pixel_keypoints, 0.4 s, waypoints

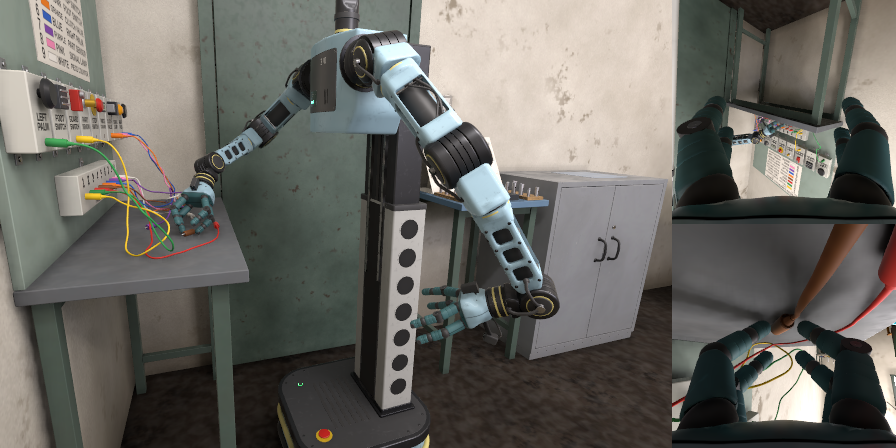R -389 3 1012, -6 80 -59, 100 4 -5, 26, tips 19 -21 131, 19 21 131, -19 20 131, -19 -20 131. L 192 193 822, -85 27 46, -37 33 -87, 112, tips 19 66 131, 19 -66 131, -19 -66 131, -19 66 131. Base. Camera 1101, 2 -97 -24

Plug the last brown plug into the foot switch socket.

R374451501345499513362502498t499500500i500500500m500499500r500500500 L644618500t500500500r500500500 B500500500
